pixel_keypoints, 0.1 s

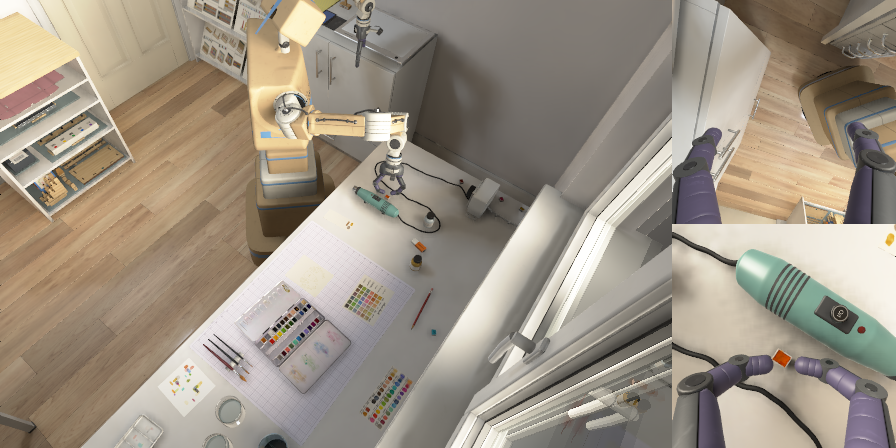R 204 -117 1734, -8 80 60, -99 -13 5, 19, tips 0 -18 130, 0 18 131. L 110 -761 1954, -2 55 84, -23 81 -54, 126, tips 0 75 146, 0 -74 147. Base. Camera 1406, 2 -55 -84

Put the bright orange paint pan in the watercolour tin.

R555415501554455501546454501t500502499i500498499 L525209500 B500500500
